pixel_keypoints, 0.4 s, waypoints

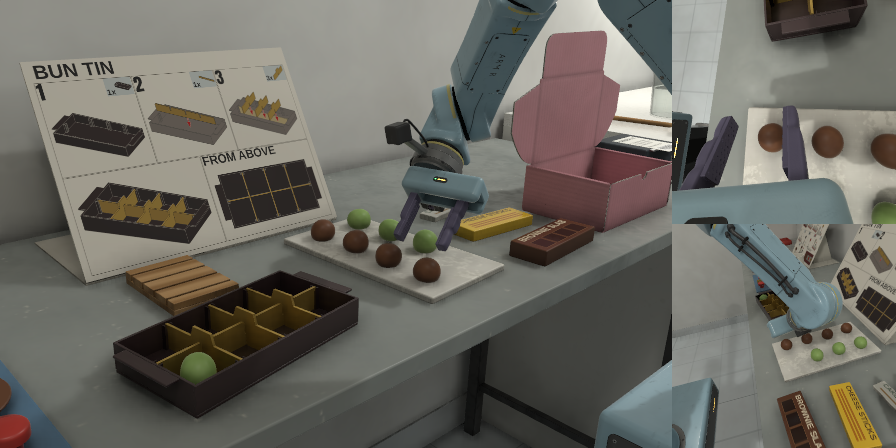R 89 9 873, -43 83 -36, -83 -20 53, 47. Camera 369, 2 -94 -33

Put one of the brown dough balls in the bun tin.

R626409538607516532564499536
